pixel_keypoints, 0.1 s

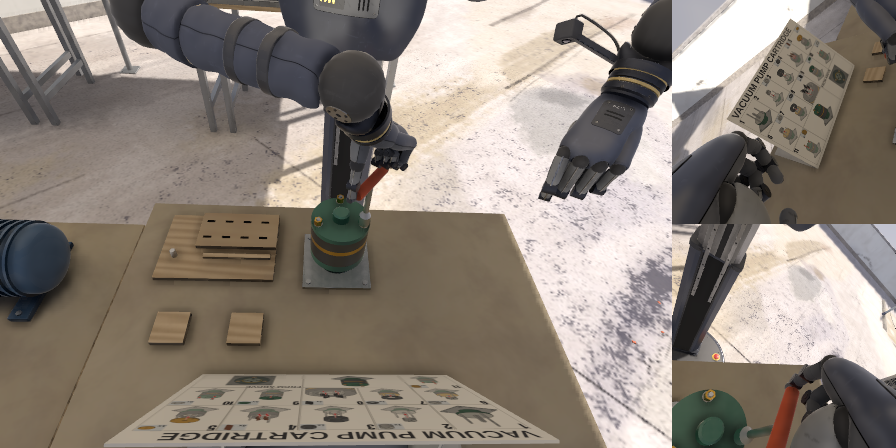R 57 -74 602, -5 71 71, 60 -55 59, 61, tips 16 -6 125, 15 95 126, 7 45 62, -10 43 56, -22 42 51. L 303 -48 522, -7 66 74, 62 -56 55, 15, tips 17 -26 106, 17 -68 108, 7 -44 74, -10 -40 66, -21 -39 59. Base. Camera 1490, 6 -66 -75

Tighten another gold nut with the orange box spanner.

R543333505522447512544420496t500512502i501487501m500500500r500500500l501499501 L761338500714439502705459498t500501501i500500500m500500500r500501500l500500500 B500500500
